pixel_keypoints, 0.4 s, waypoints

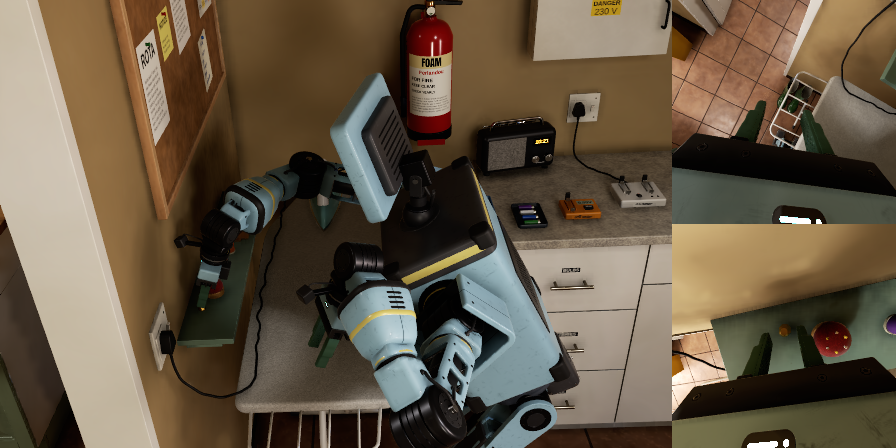R -325 179 1767, -28 81 51, 0 -53 85, 36. L -34 244 1386, -36 84 40, -25 -50 83, 50. Base. Camera 2095, -6 -85 -52

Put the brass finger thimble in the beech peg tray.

R376560506365628506368606506 L504613500478671500486705500 B500500500
